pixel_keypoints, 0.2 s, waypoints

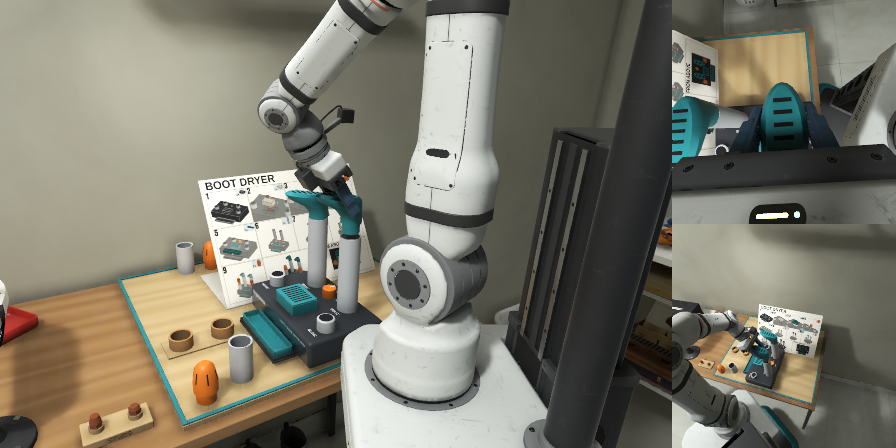R 16 -35 889, 44 69 57, 54 30 -78, 46. Base. Camera 574, 3 -94 -35

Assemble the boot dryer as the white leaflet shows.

R478405502500472497515484508 B501500500
